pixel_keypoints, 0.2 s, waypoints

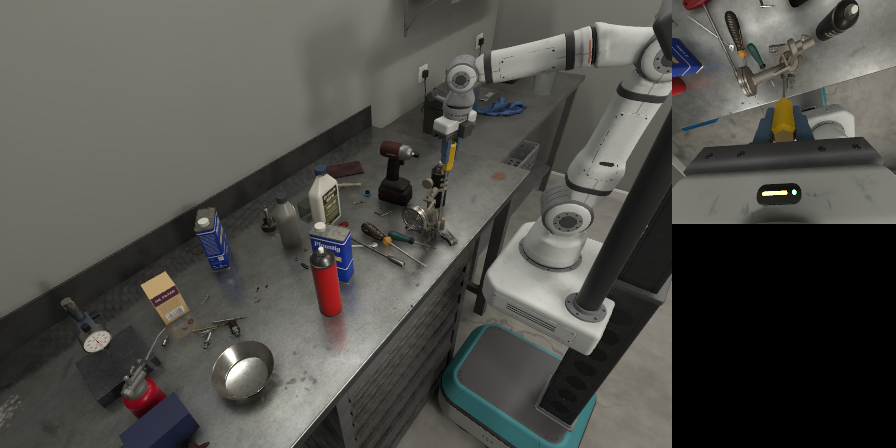R 310 -184 1014, 7 74 67, 80 -44 40, 25. Base. Camera 853, -10 -76 -64

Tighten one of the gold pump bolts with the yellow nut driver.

R617336503606401505615394501
